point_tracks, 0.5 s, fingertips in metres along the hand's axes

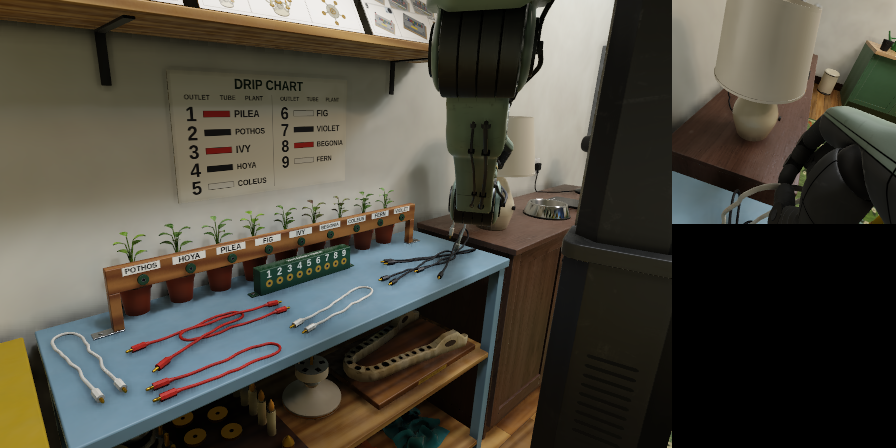R 437 -159 1276, -21 82 53, 82 -15 56, 0, tips 22 46 128, 25 64 131, 8 54 76, -14 52 67. Base. Camera 1263, 1 -96 -28
0: (494.9, 133.7, 1.213)
1: (476.8, 171.0, 1.271)
2: (480.9, 170.4, 1.282)
3 thumb: (0.022, 0.046, 0.128)
4 index: (0.025, 0.064, 0.131)
5 middle: (0.008, 0.054, 0.076)
6 ring: (-0.014, 0.052, 0.067)
base: (0.000, 0.000, 0.000)

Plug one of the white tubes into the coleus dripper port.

0: (494.0, 103.7, 1.209)
1: (475.8, 142.4, 1.267)
2: (480.0, 142.1, 1.278)
3 thumb: (0.025, 0.064, 0.118)
4 index: (0.029, 0.047, 0.120)
5 middle: (0.008, 0.053, 0.076)
6 ring: (-0.014, 0.051, 0.067)
